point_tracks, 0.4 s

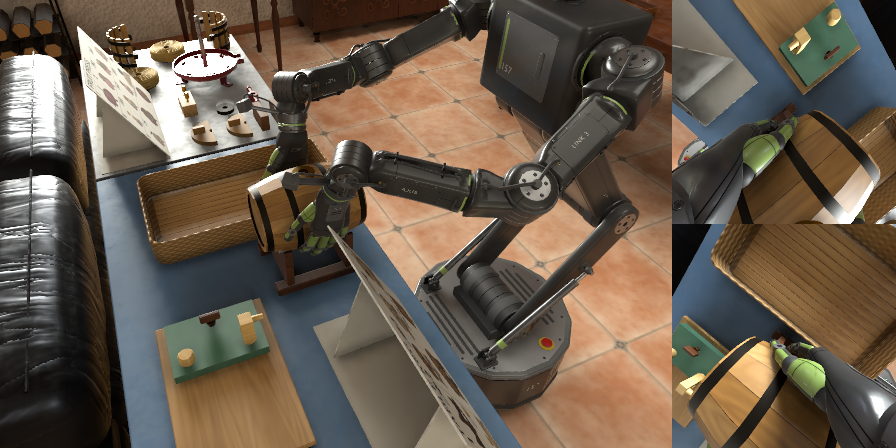R -93 -62 1113, 24 93 -28, -32 35 88, 27, tips 68 88 86, 31 126 112, 5 135 119, -20 127 113, -44 103 100. L -61 -25 1064, -41 -16 90, -6 -98 -20, 25, tips 68 -88 86, 31 -122 114, 6 -135 119, -20 -125 115, -44 -105 99. Base. Camera 1628, -2 -74 -67
0: (279.5, 144.0, 1.147)
1: (294.1, 189.5, 1.092)
2: (288.6, 198.4, 1.134)
3: (0.068, 0.088, 0.086)
4: (0.031, 0.126, 0.112)
5: (0.005, 0.135, 0.119)
6: (-0.020, 0.127, 0.113)
7: (-0.044, 0.103, 0.100)
10: (328.7, 219.5, 0.956)
11: (304.2, 199.5, 1.059)
12: (305.9, 221.3, 1.068)
13: (0.068, -0.088, 0.086)
14: (0.031, -0.122, 0.114)
15: (0.006, -0.135, 0.119)
16: (-0.020, -0.125, 0.115)
17: (-0.044, -0.105, 0.099)
base: (0.000, 0.000, 0.000)

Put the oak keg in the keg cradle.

0: (279.9, 145.3, 1.146)
1: (295.8, 187.9, 1.079)
2: (287.5, 201.9, 1.142)
3: (0.066, 0.085, 0.091)
4: (0.035, 0.146, 0.093)
5: (0.006, 0.158, 0.097)
6: (-0.023, 0.148, 0.093)
7: (-0.050, 0.123, 0.083)
10: (328.4, 219.4, 0.959)
11: (303.8, 192.9, 1.059)
12: (306.1, 225.9, 1.074)
13: (0.066, -0.086, 0.090)
14: (0.034, -0.146, 0.093)
15: (0.006, -0.157, 0.097)
16: (-0.024, -0.149, 0.092)
17: (-0.050, -0.124, 0.081)
